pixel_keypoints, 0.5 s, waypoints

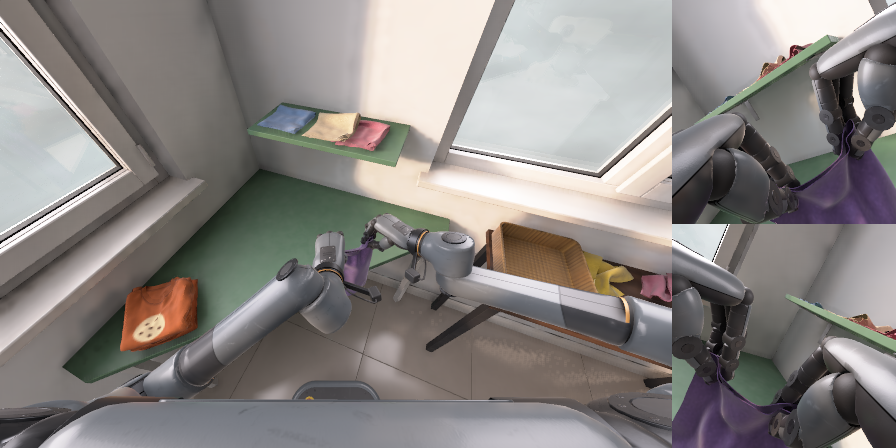R 85 45 610, -43 37 82, -50 -86 12, 0, tips 16 37 123, 24 49 125, 6 49 125, -13 48 121. L 9 68 590, 11 17 98, 11 98 -19, 0, tips 15 -38 124, 24 -50 125, 6 -51 126, -13 -47 121. Base. Head 0 50. Camera 1522, 0 -64 -77

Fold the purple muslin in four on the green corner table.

R546478571524509560520499560t505528487i499483492m500490495r499500500 L488507576496524560495509562t506468486i498518492m500512494r500500500 B500500500
